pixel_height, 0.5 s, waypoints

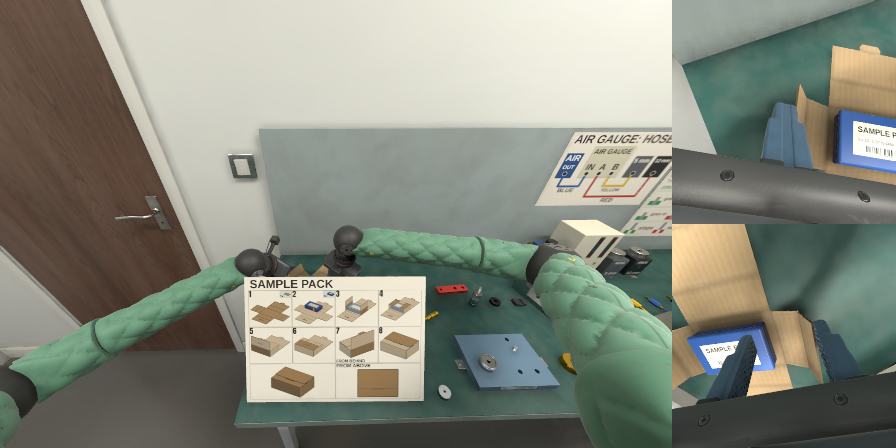R 8 594 537, -14 99 10, 80 17 -57, 56. L -168 595 622, 39 67 63, 82 7 -57, 0. Base. Camera 649, 0 54 84, 100 0 0

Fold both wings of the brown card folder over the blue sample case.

R328274072500500500499 L298268071496501495500 B500500500
